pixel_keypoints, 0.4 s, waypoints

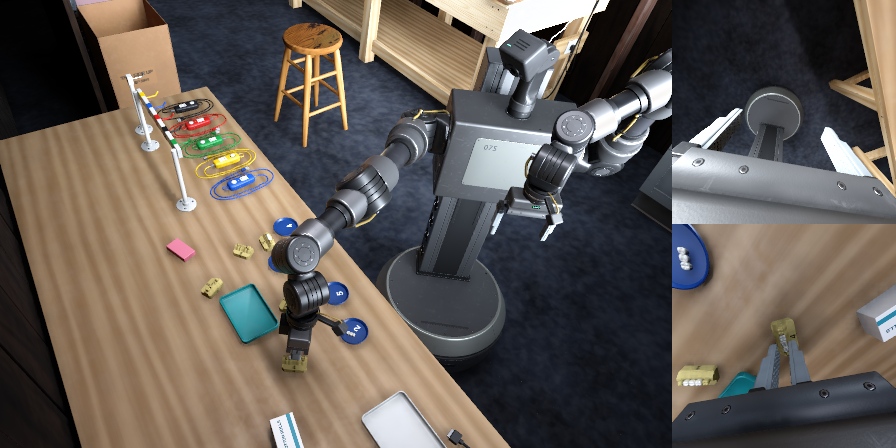R -90 289 1076, -15 73 66, -5 66 -75, 14. L 441 18 1139, -6 68 73, -99 -13 4, 110. Camera 1046, 6 -68 -73

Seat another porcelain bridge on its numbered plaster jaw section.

R518606556517639557511657561 L698456500
